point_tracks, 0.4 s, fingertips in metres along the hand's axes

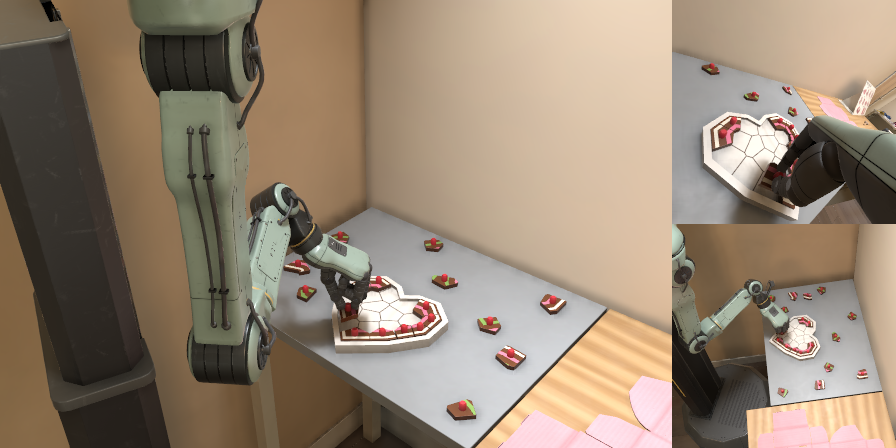R 24 154 1384, 4 85 52, 100 0 -8, 0, tips 19 42 149, 22 70 150, 8 54 76, -14 52 67. Camera 1719, -4 -85 -52
0: (344.9, 250.3, 1.321)
1: (341.9, 300.8, 1.384)
2: (352.1, 300.9, 1.383)
3 thumb: (0.019, 0.042, 0.149)
4 index: (0.022, 0.070, 0.150)
5 middle: (0.008, 0.054, 0.076)
6 ring: (-0.014, 0.052, 0.067)

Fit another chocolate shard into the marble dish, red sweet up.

0: (344.9, 252.7, 1.323)
1: (341.8, 303.2, 1.385)
2: (351.9, 303.3, 1.384)
3 thumb: (0.020, 0.053, 0.146)
4 index: (0.023, 0.059, 0.147)
6 ring: (-0.013, 0.052, 0.067)
